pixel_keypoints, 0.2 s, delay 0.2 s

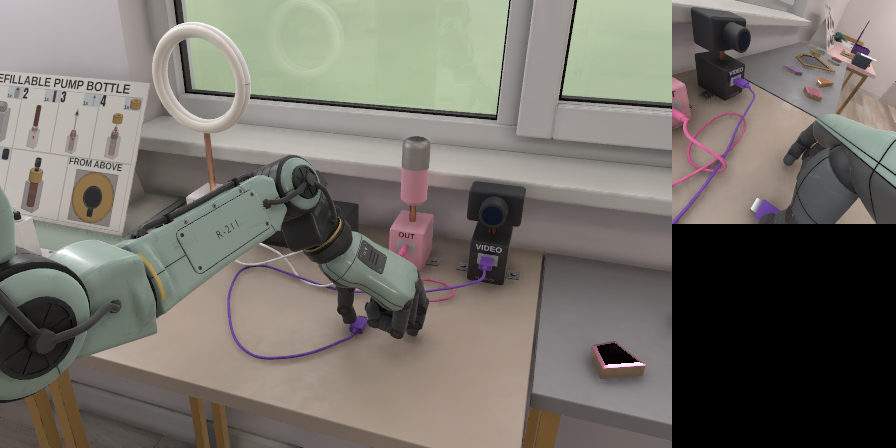R 64 137 830, 1 74 67, 97 16 -19, 47, tips 19 11 148, 20 102 150, 8 52 90, -13 49 80. Base. Camera 514, -1 -90 -44

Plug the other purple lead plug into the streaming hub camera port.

R547555501521636501567649501t500500501i500500501m500500500r500500501 B500500500
